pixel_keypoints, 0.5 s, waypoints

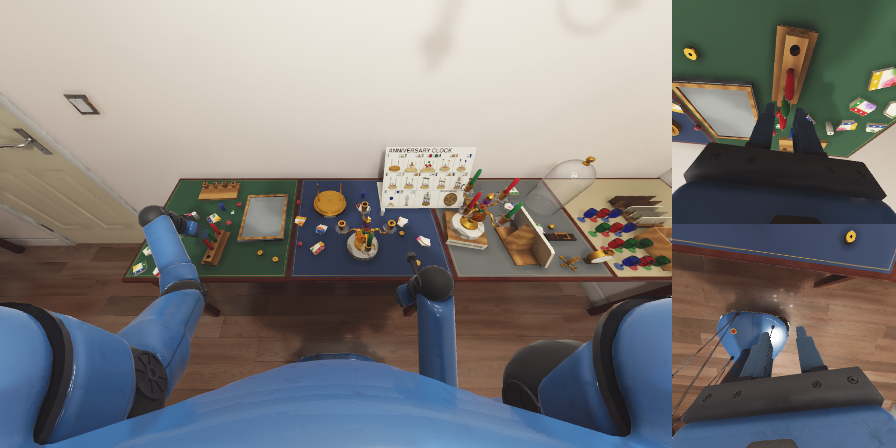R 213 223 688, 0 43 90, 95 -27 13, 35. L -541 42 895, 5 27 96, -99 -9 7, 28. Base. Head -1 54. Camera 1681, 0 -58 -81

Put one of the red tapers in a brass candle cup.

R581597500 L354520582367528571378529573
